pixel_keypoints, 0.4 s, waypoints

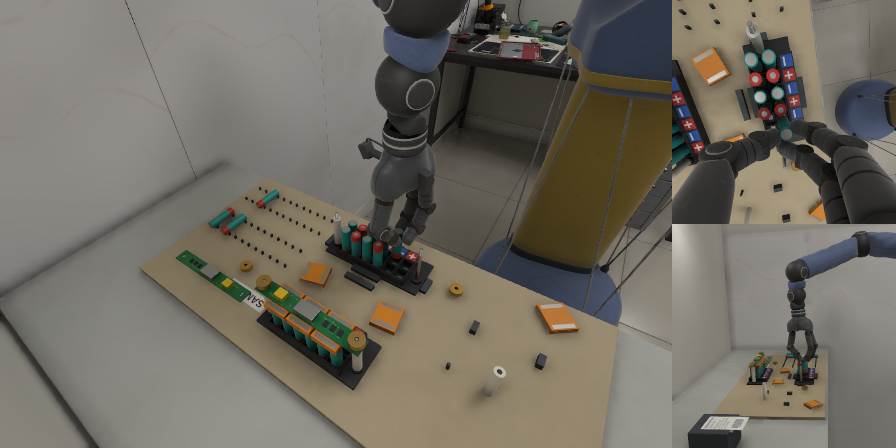R 113 16 592, 10 70 71, 77 -50 38, 2, tips 0 -15 176, 15 17 179, -15 4 175. Base. Camera 529, -5 -74 -67

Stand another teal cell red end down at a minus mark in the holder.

R566432502560517503567510499t500507497i500487495m500500500 B500500500
